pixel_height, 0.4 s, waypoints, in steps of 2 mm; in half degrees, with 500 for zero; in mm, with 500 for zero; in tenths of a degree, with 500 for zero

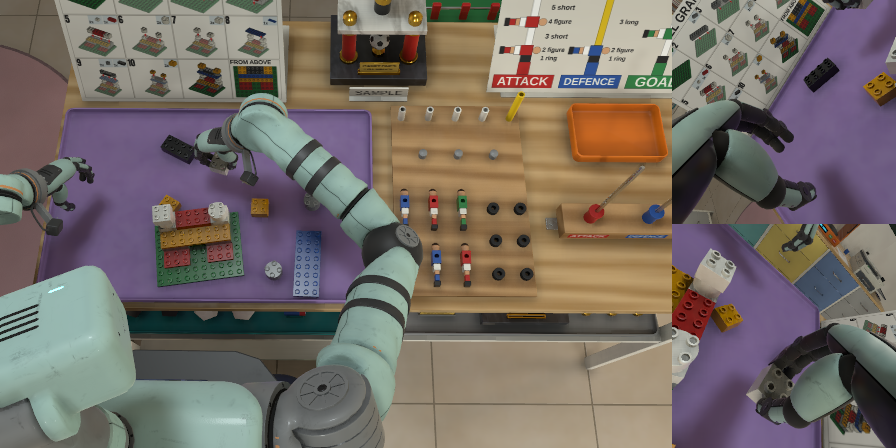R -210 1054 510, 0 100 0, -96 -1 29, 26, tips 13 19 104, 20 58 105, 5 58 105. L -452 1036 443, 1 100 0, -33 1 -94, 43, tips 12 -11 104, 20 -67 105, 5 -67 105. Base. Camera 1949, 0 94 35, 100 0 0

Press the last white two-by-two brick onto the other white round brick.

R213187454499466501485t501517496i499491498m499491497 L056201461500496501501t500500500i499499500m500500500 B500500500
